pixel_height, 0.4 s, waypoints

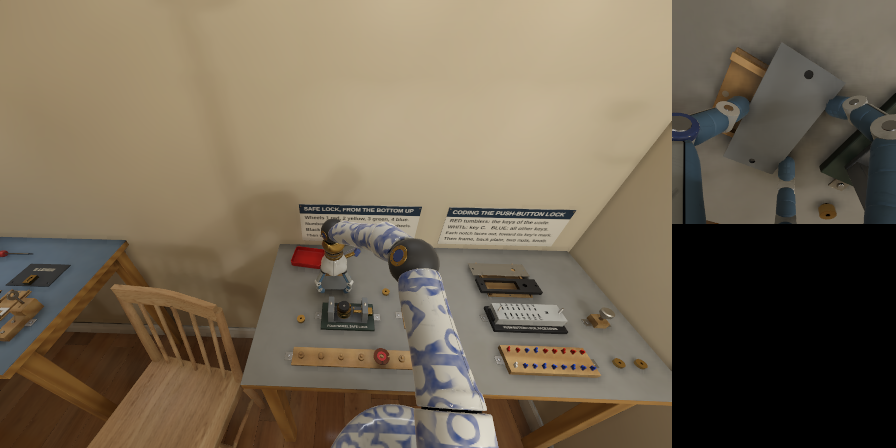R -6 784 610, 1 100 1, -2 1 -100, 76, tips 0 -43 147, 40 26 147, -40 27 147. Base. Camera 805, 0 64 77, 100 0 0

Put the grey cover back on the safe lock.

R334269099500500500484t500514497i496492499m504492499 B500500500
